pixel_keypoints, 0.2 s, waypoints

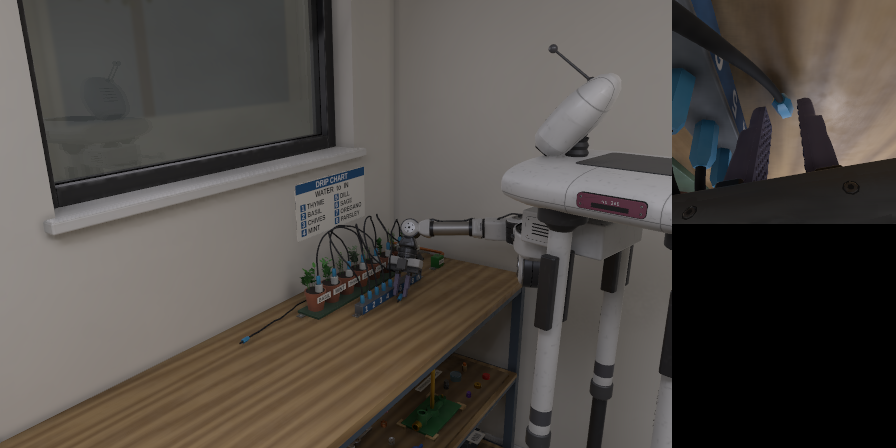R 220 235 1910, -18 98 -12, 90 11 -42, 23. Base. Camera 1660, -3 -96 -28

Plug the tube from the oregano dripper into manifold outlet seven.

R569551502557601501569604501 B500500500
